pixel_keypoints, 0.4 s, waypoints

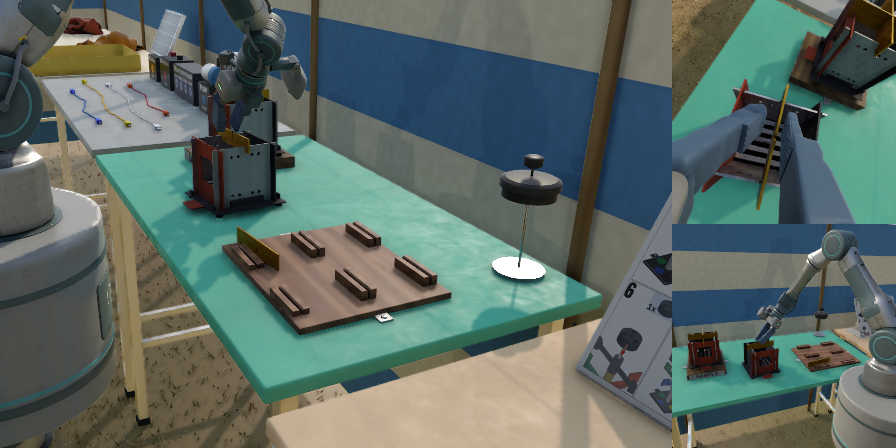R -222 -217 1464, -35 52 78, 83 -21 52, 22. Camera 1369, 3 -93 -37

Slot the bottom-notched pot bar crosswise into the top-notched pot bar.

R415275447391338449408334450
